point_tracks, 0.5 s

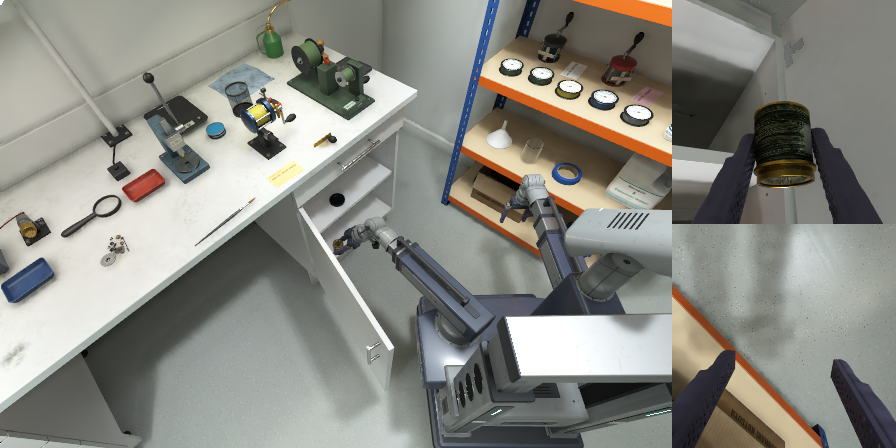R 758 -19 1553, 9 57 81, -100 4 8, 80. L 8 94 1487, -56 37 75, -20 81 -55, 45. Camera 1736, -9 -57 -81
0: (521.1, 201.2, 1.455)
1: (524.0, 218.1, 1.548)
2: (499.9, 219.0, 1.557)
10: (354.3, 236.0, 1.398)
11: (335.3, 252.7, 1.470)
12: (338.5, 239.4, 1.505)

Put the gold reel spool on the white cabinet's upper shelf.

0: (521.1, 201.2, 1.455)
1: (524.0, 218.1, 1.549)
2: (499.8, 219.1, 1.557)
10: (349.4, 230.8, 1.404)
11: (329.0, 239.4, 1.490)
12: (336.3, 228.9, 1.517)
